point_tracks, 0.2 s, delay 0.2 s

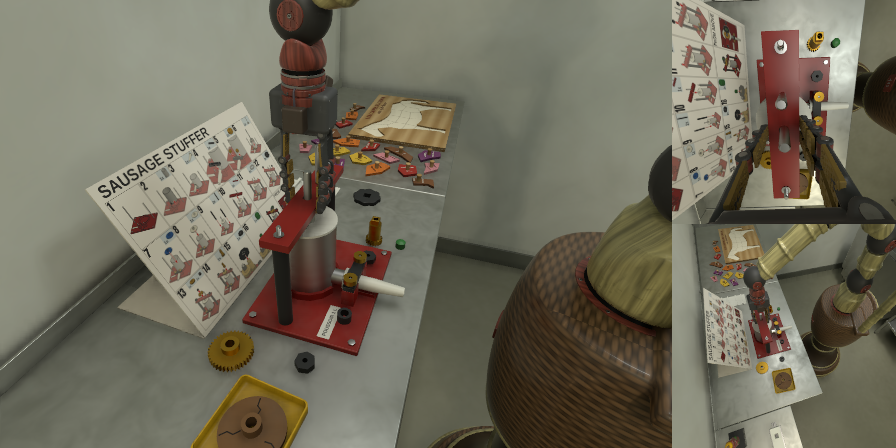R -50 -51 675, -2 82 58, 95 19 -24, 47. Camera 560, 2 -81 -58
0: (303.6, 126.0, 0.605)
1: (287.4, 189.8, 0.683)
2: (324.3, 196.6, 0.667)

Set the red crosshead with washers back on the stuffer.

0: (303.7, 125.9, 0.605)
1: (284.6, 189.2, 0.684)
2: (327.6, 197.1, 0.665)
